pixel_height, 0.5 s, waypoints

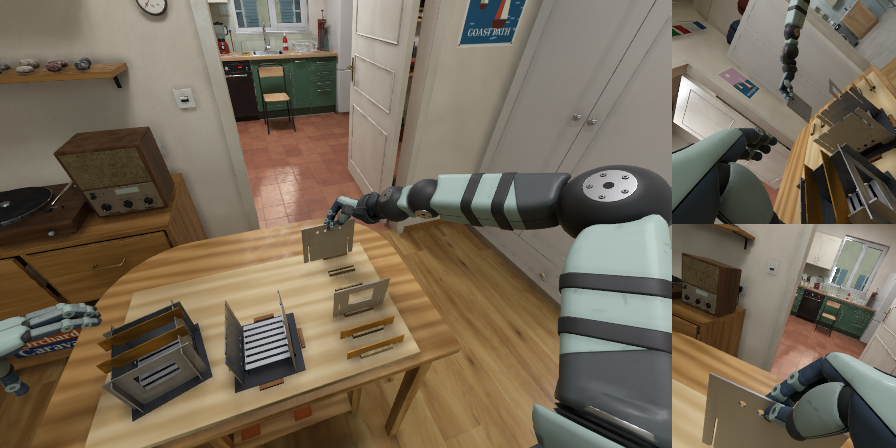R -15 427 515, -56 83 -3, -25 -14 96, 0, tips 13 35 104, 20 43 106, 5 44 105, -8 34 50. L -412 410 189, 29 91 30, -64 42 -65, 81, tips 13 22 96, 18 -101 97, 3 -102 98, -10 -102 95. Base. Camera 643, 0 63 77, 100 0 0

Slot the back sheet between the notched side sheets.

R294218275495500498500t506535476i494479488m498481488r500500498 L062353233t500500500i500500500m500500499r500500500 B500500500
